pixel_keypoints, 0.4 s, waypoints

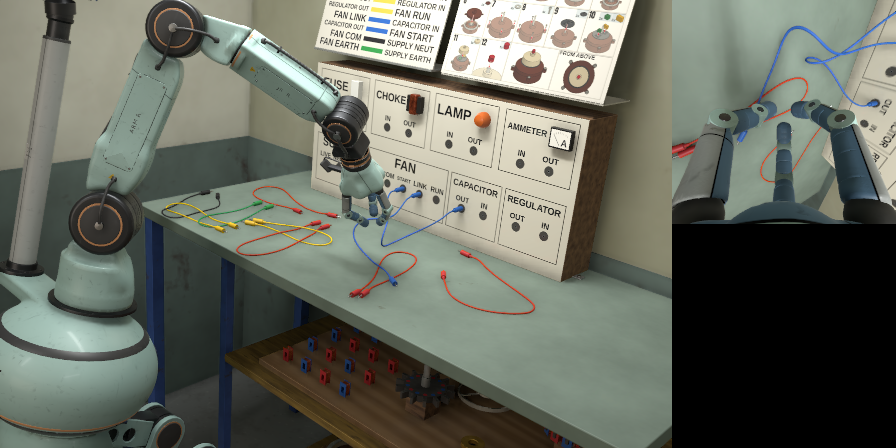R 76 -15 1605, 23 71 67, 90 -42 14, 19, tips 0 -18 147, 15 9 146, -15 9 147. Base. Camera 630, 7 -94 -34

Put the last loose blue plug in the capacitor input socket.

R530428485530514464541497481t500500500i500500500m500500500
